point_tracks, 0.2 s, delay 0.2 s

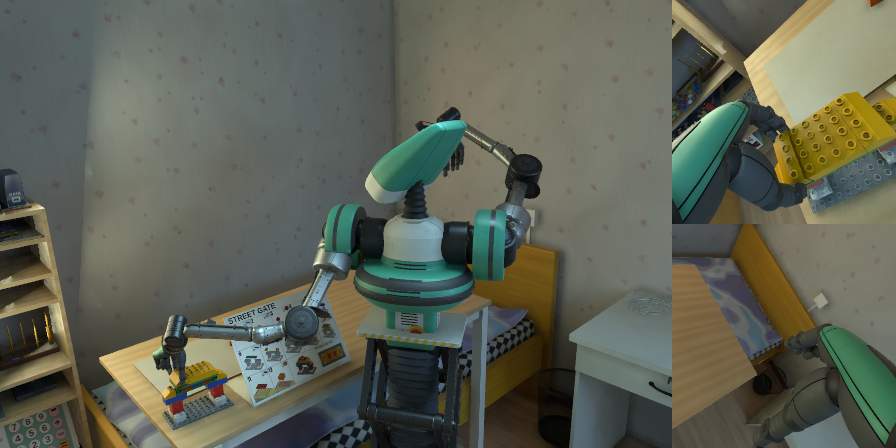R 403 -193 1947, 5 96 27, 32 -27 91, 96, tips 15 -12 123, 21 106 124, 4 106 125, -13 107 122, -28 104 102. L -461 443 1571, 5 96 29, 59 20 -78, 58, tips 15 -11 124, 24 -84 125, 6 -84 125, -10 -43 56, -22 -42 51. Base. Camera 971, -4 -96 -27
0: (447.0, 136.1, 1.914)
1: (444.4, 172.4, 1.894)
2: (448.7, 166.6, 1.999)
3: (0.015, -0.012, 0.123)
4: (0.021, 0.106, 0.124)
5: (0.004, 0.106, 0.125)
6: (-0.013, 0.107, 0.122)
7: (-0.028, 0.104, 0.102)
10: (171.0, 338.1, 1.536)
11: (181.7, 380.7, 1.540)
12: (172.2, 369.4, 1.601)
13: (0.015, -0.011, 0.124)
14: (0.024, -0.084, 0.125)
15: (0.006, -0.084, 0.125)
16: (-0.010, -0.043, 0.056)
17: (-0.022, -0.042, 0.051)
base: (0.000, 0.000, 0.000)

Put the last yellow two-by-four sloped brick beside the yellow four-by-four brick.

0: (447.0, 136.1, 1.914)
1: (444.4, 172.5, 1.894)
2: (448.7, 166.6, 1.999)
10: (171.7, 339.1, 1.538)
11: (181.5, 380.5, 1.548)
12: (173.8, 371.4, 1.597)
13: (0.017, -0.035, 0.121)
14: (0.023, -0.072, 0.124)
15: (0.006, -0.072, 0.123)
17: (-0.021, -0.041, 0.051)
